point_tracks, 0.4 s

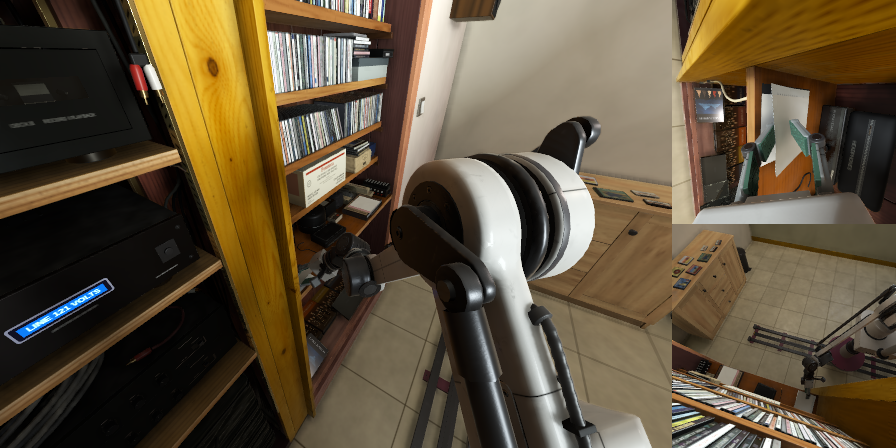R -124 188 816, -69 48 55, -68 -68 -26, 20. Base. Camera 1464, 0 -82 -57
0: (321.5, 265.2, 0.750)
1: (302.3, 282.4, 0.822)
2: (293.9, 275.1, 0.811)
base: (0.000, 0.000, 0.000)

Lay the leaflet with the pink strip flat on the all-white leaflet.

0: (324.8, 266.5, 0.745)
1: (305.5, 283.8, 0.817)
2: (296.9, 276.4, 0.806)
